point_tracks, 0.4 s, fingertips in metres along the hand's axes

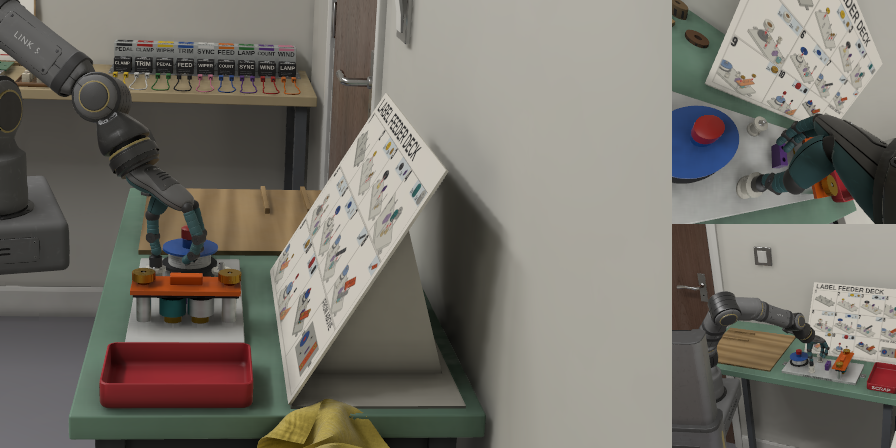R -211 35 1457, -5 95 29, 87 18 -45, 40, tips 12 12 104, 20 65 105, 5 65 105. Base. Camera 541, 5 -95 -29
0: (173.4, 160.4, 1.421)
1: (154.4, 245.5, 1.470)
2: (191.9, 254.5, 1.443)
3 thumb: (0.012, 0.012, 0.104)
4 index: (0.020, 0.065, 0.105)
5 middle: (0.005, 0.065, 0.105)
base: (0.000, 0.000, 0.000)

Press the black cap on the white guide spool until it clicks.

0: (172.1, 171.3, 1.426)
1: (154.0, 256.0, 1.475)
2: (189.9, 264.8, 1.448)
3 thumb: (0.014, 0.015, 0.105)
